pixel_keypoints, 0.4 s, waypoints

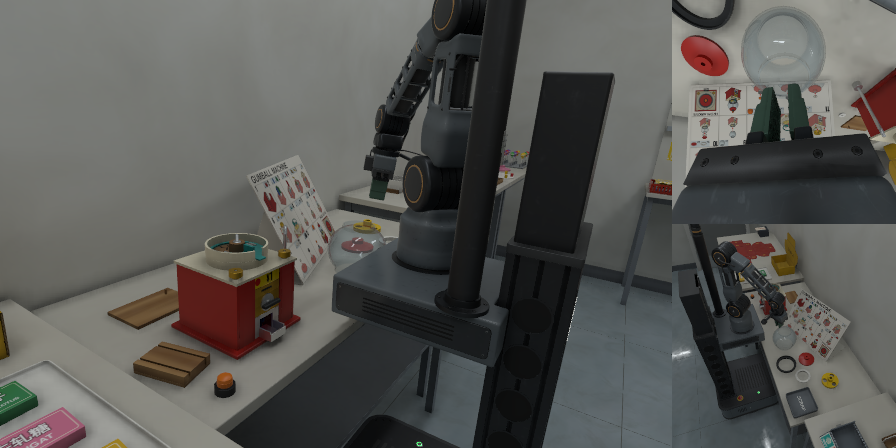R 107 -78 1133, -17 94 28, -6 28 -96, 13. Base. Camera 464, 5 -96 -29

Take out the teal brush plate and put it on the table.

R517353390506427398503431396 B500500500
